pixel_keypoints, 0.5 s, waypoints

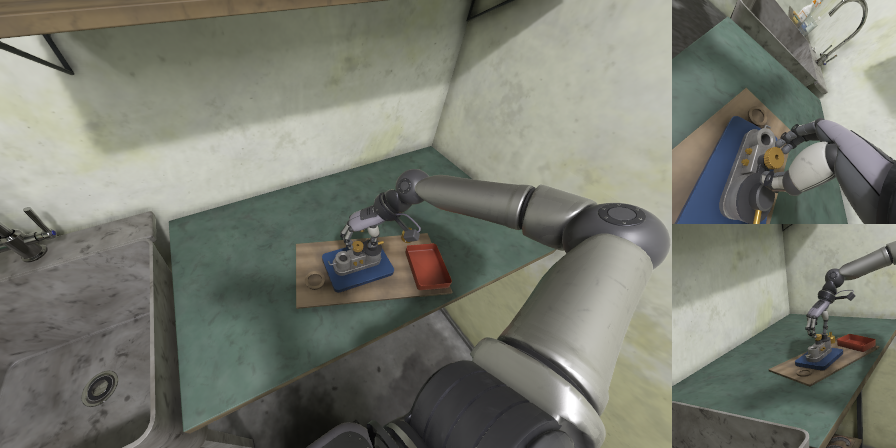R 60 48 674, 2 66 75, -100 -4 7, 35, tips 13 16 105, 20 63 106, 6 64 106, -9 33 55. Base. Head -30 48. Camera 647, 0 -67 -74

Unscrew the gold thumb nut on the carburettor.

R525476500528538482516518516t500500500i499499500m500499500r500500500 B500500500 E501500
